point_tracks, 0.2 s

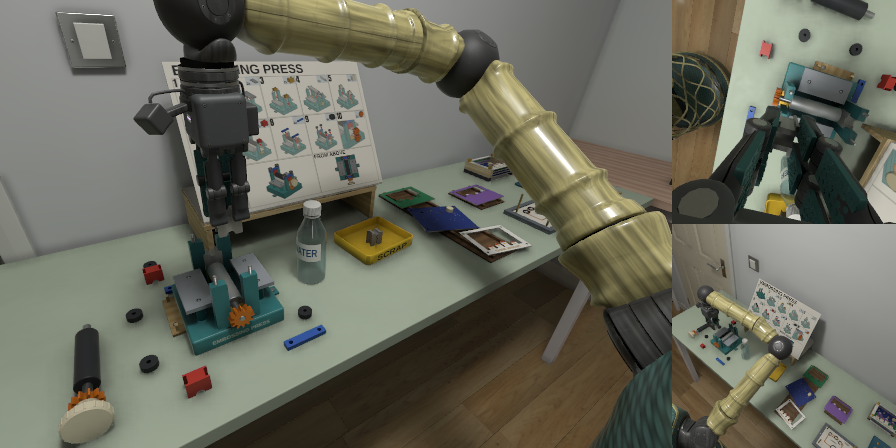R -150 -25 464, -5 87 50, -55 -44 71, 20. Base. Camera 458, 5 -87 -49
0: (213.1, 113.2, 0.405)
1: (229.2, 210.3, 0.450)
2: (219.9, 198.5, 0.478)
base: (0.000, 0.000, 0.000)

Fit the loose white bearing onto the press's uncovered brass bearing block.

0: (215.3, 129.4, 0.415)
1: (229.8, 221.6, 0.463)
2: (222.4, 211.7, 0.485)
